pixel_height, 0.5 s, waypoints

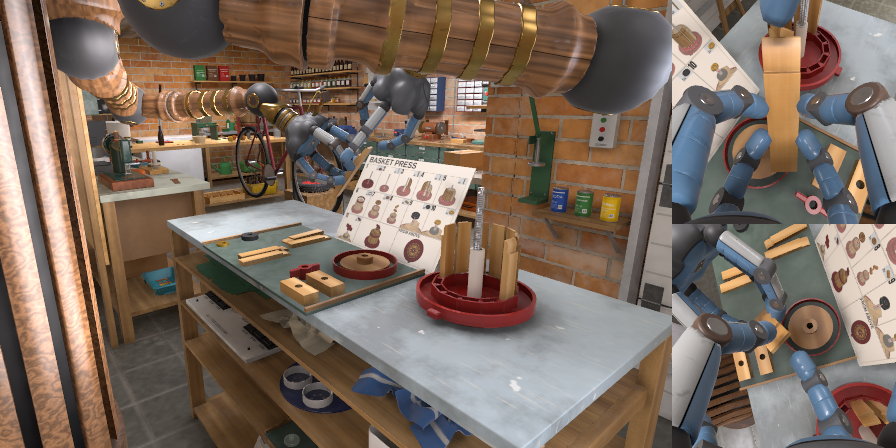R 90 81 1034, -37 77 52, 76 57 -31, 27, tips 0 -24 179, 146 0 157, 0 23 179, -142 0 161. L 25 163 1063, 74 59 -31, 10 -55 -83, 38, tips 0 30 177, 30 -3 177, 4 -28 177, -28 2 177. Base. Camera 439, 0 27 96, 100 2 0

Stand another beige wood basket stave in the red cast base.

R374137356500500500500i501500500m500500500r498500498 L347171274500500500485t501490495i487513494m486512494r512487494 B500500500
